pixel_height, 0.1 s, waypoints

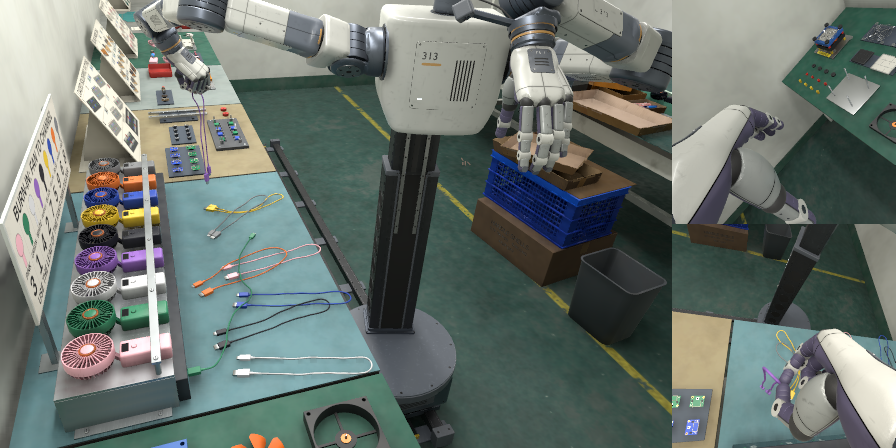R -379 481 1401, -19 96 23, 97 21 -9, 0, tips 18 39 107, 19 52 108, 7 45 63, -10 43 56, -22 42 51. L 276 293 691, 0 100 0, -4 0 100, 96, tips 15 12 123, 21 -106 124, 4 -106 125, -13 -107 122, -28 -104 102. Base. Camera 791, 3 54 84, 100 -5 0

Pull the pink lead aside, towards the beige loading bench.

R191091307509491499500t501507496i501493495m500500500r500500500l500500500 L513145497 B500500500
